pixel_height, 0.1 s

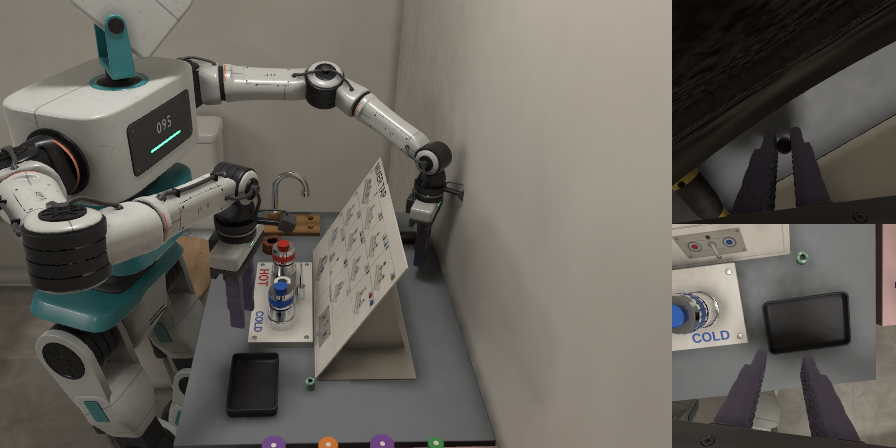R -146 691 795, 0 100 0, -22 0 -98, 37. L 221 792 1115, 0 100 -1, -37 -1 -93, 15. Base. Camera 840, 2 53 85, 100 -3 0

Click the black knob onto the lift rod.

R241311149500500500500 L417247077503498507485 B500500500
